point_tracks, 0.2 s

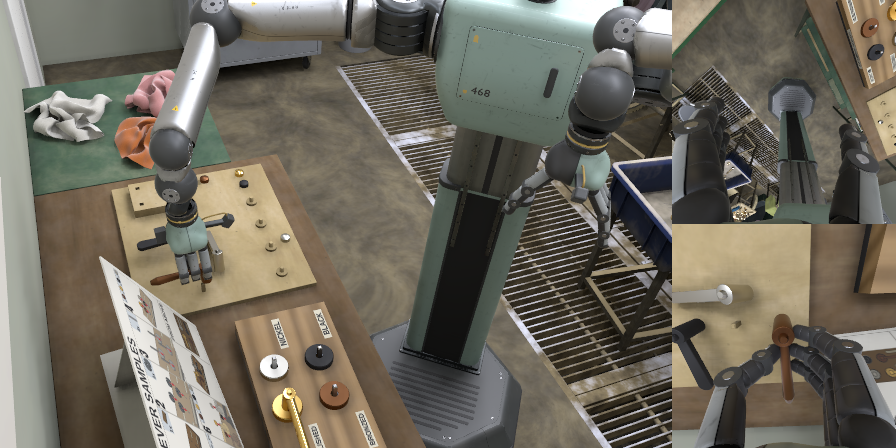R -294 93 1447, -1 72 69, 37 65 -67, 6, tips 0 -12 145, 23 18 147, 0 12 147, -23 13 147. L 352 -10 1123, -6 73 68, -95 -25 19, 126, tips 0 76 145, 23 -74 147, 0 -74 147, -23 -74 147. Base. Camera 1160, 6 -73 -68
0: (183.8, 226.5, 1.363)
1: (190.4, 264.0, 1.455)
2: (193.4, 272.8, 1.438)
3: (0.000, -0.012, 0.145)
4: (0.023, 0.018, 0.147)
5: (0.000, 0.012, 0.147)
6: (-0.023, 0.013, 0.147)
10: (578.6, 156.9, 1.041)
11: (510.6, 205.3, 1.136)
12: (603.0, 228.4, 1.109)
13: (0.000, 0.076, 0.145)
14: (0.023, -0.074, 0.147)
15: (0.000, -0.074, 0.147)
16: (-0.023, -0.074, 0.147)
base: (0.000, 0.000, 0.000)

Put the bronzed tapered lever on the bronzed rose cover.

0: (201.3, 226.4, 1.332)
1: (206.5, 266.2, 1.421)
2: (210.4, 272.6, 1.409)
3: (0.000, 0.011, 0.133)
4: (0.023, 0.006, 0.143)
5: (0.000, 0.000, 0.142)
6: (-0.023, 0.000, 0.141)
10: (579.1, 157.0, 1.041)
11: (510.9, 205.3, 1.136)
12: (603.3, 228.4, 1.109)
